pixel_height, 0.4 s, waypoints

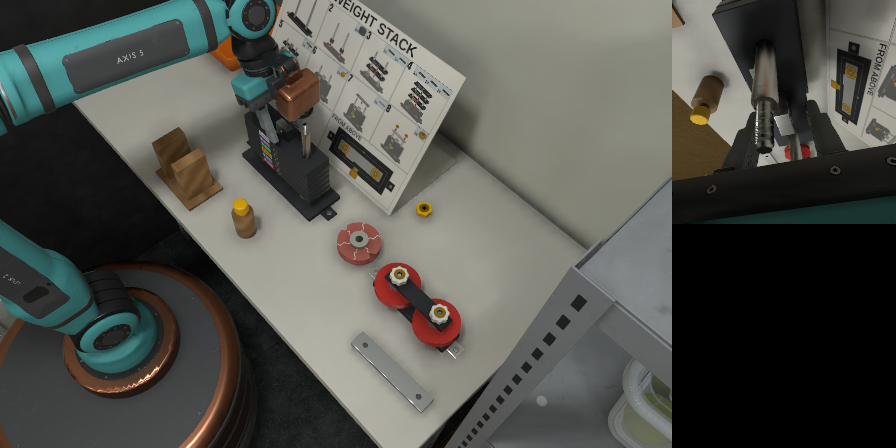R -94 848 716, 23 94 -26, 75 0 66, 45. Camera 1001, 0 85 52, 100 0 0

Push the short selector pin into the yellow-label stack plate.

R273118202482512493505
